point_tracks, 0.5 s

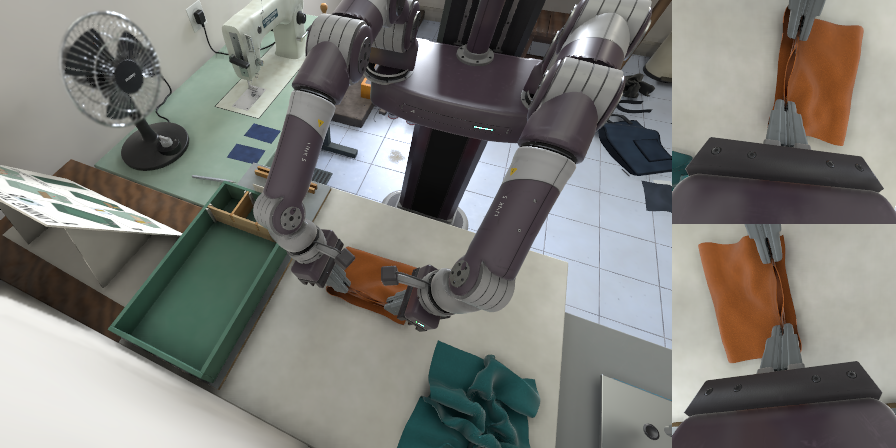R 10 121 663, 44 62 64, -40 78 -48, 4. L 112 157 633, -36 35 86, 40 -78 49, 3. Base. Camera 657, -4 -54 -84
0: (310.7, 249.0, 0.586)
1: (342.4, 278.2, 0.669)
2: (337.7, 288.4, 0.657)
10: (431.9, 294.3, 0.530)
11: (395.4, 299.3, 0.639)
12: (391.5, 310.2, 0.628)
base: (0.000, 0.000, 0.000)

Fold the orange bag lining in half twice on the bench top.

0: (308.0, 258.7, 0.587)
1: (342.0, 281.1, 0.677)
2: (331.7, 303.8, 0.652)
10: (428.2, 305.3, 0.531)
11: (394.9, 302.3, 0.648)
12: (386.2, 326.8, 0.622)
